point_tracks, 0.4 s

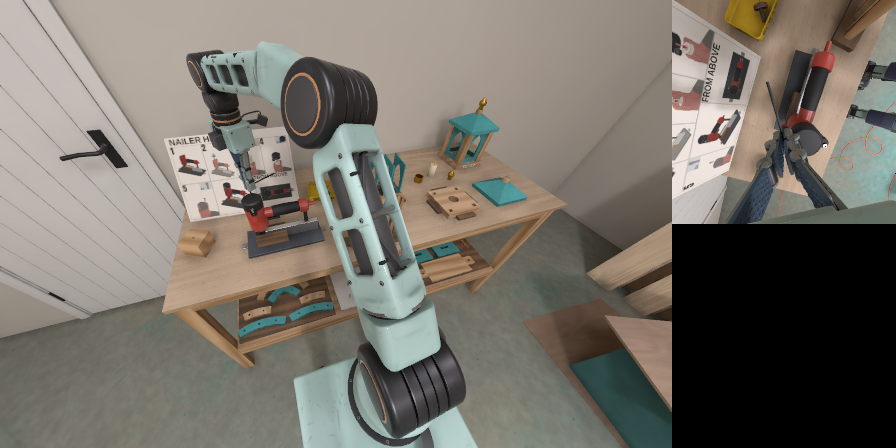R -257 -119 661, -1 69 72, 75 49 -46, 3. Base. Camera 619, 0 -69 -72
0: (235.3, 144.2, 0.574)
1: (245.9, 181.0, 0.667)
2: (250.3, 184.2, 0.656)
base: (0.000, 0.000, 0.000)

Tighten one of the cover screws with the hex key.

0: (235.3, 145.3, 0.573)
1: (249.8, 181.5, 0.667)
2: (247.2, 185.6, 0.653)
